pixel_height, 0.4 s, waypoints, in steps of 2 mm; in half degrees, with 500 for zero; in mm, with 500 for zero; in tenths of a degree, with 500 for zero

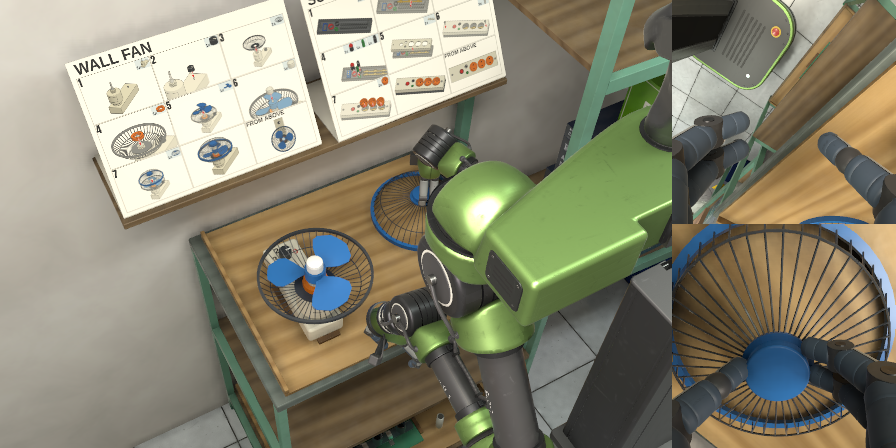R 196 1420 1279, -1 100 0, -5 0 -100, 40, tips 0 -34 144, 12 21 147, -12 25 146. L 105 1356 812, 19 98 11, -85 11 51, 51, tips 0 35 146, 12 -34 147, -12 -34 146. Base. Camera 2354, -1 77 64, 100 1 0

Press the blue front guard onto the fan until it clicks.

R425193467500499500485t500526492i500478491m500478493 L398349499500500500501t500500500i500500500m500500500 B500501500
